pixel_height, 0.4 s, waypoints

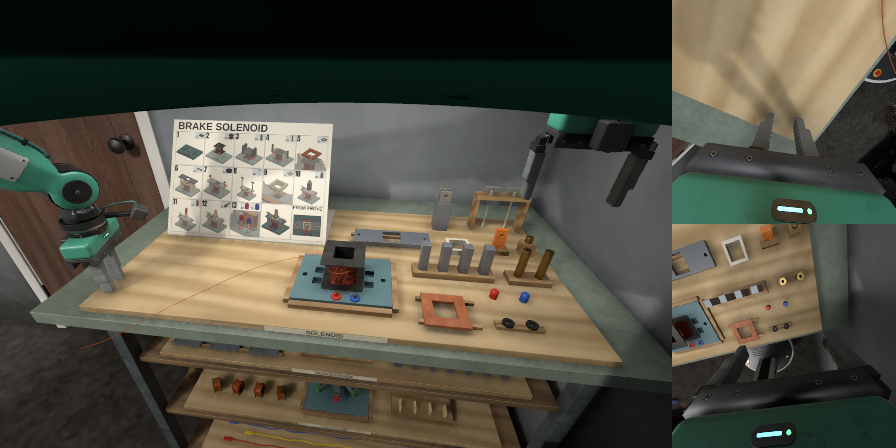R 354 194 422, 0 100 0, 98 0 -21, 110. L -461 418 486, 0 100 0, 17 0 -99, 30. Base. Camera 448, 0 50 86, 100 0 0

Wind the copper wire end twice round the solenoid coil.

R569193255 L112267056501545501505 B500500500
